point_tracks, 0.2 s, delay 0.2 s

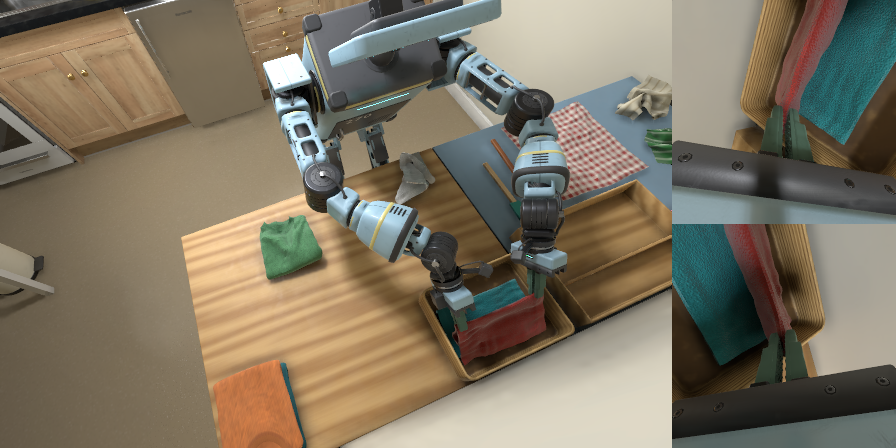R 301 240 764, 36 86 36, 16 32 -93, 6. L 501 169 793, 18 92 34, -34 -26 90, 5. Base. Camera 1704, -5 -47 -88
0: (448.1, 283.3, 0.721)
1: (457.0, 319.5, 0.775)
2: (462.6, 326.0, 0.752)
10: (536.6, 247.3, 0.752)
11: (530.4, 288.1, 0.804)
12: (539.6, 292.7, 0.781)
base: (0.000, 0.000, 0.000)

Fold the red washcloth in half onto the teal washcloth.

0: (443.5, 281.2, 0.735)
1: (447.6, 310.3, 0.809)
2: (453.4, 318.1, 0.786)
10: (532.1, 245.3, 0.768)
11: (518.8, 280.4, 0.838)
12: (527.7, 286.4, 0.816)
